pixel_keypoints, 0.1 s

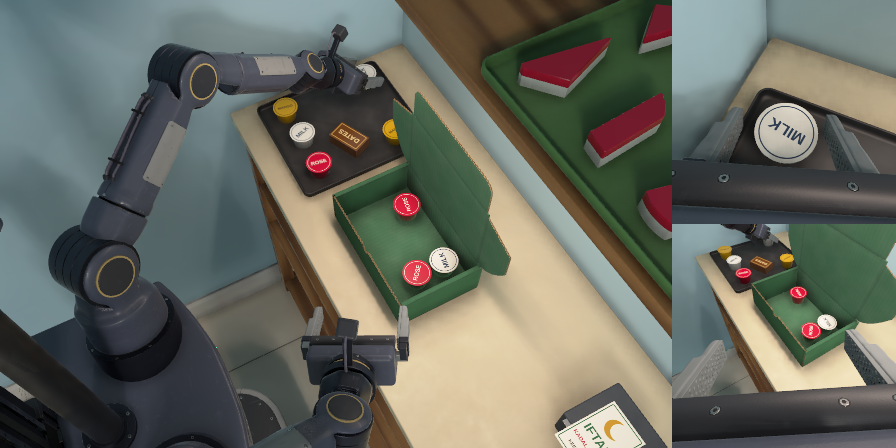R 34 131 984, 14 -47 87, 98 -3 -17, 110. L 64 -341 1565, 59 -17 79, 70 59 -40, 74. Base. Camera 1194, -6 -52 -85

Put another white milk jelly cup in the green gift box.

R513720500478637500569636500 L496273501539285504517262497 B500500500
